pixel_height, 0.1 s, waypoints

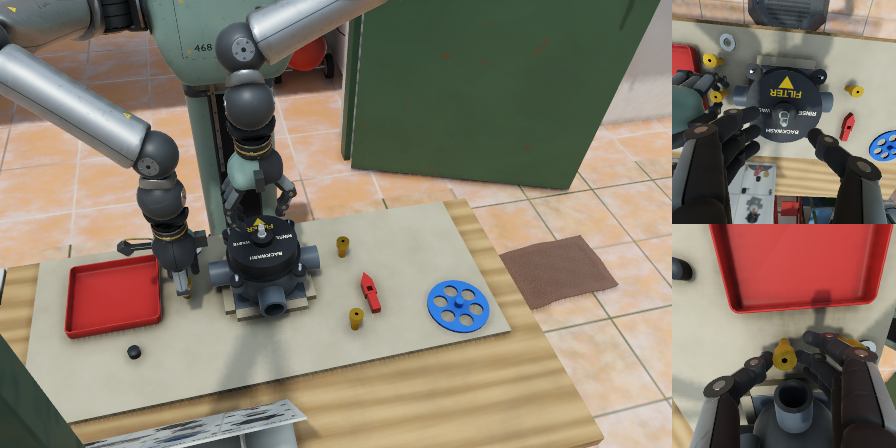R -256 870 646, 0 100 1, -25 -1 97, 21, tips 0 -20 145, 23 29 147, 0 19 147, -23 29 147. L -105 717 693, 1 100 0, 97 -1 25, 54, tips 0 37 145, 23 -35 147, 0 -35 147, -23 -36 146. Base. Camera 930, 3 73 68, 100 -4 0

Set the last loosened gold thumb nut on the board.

R183281060500500500486t500504498i500500500m500492497r500500500 L259212211500501500501t500500499i500499500m500500500r500500500 B499500500
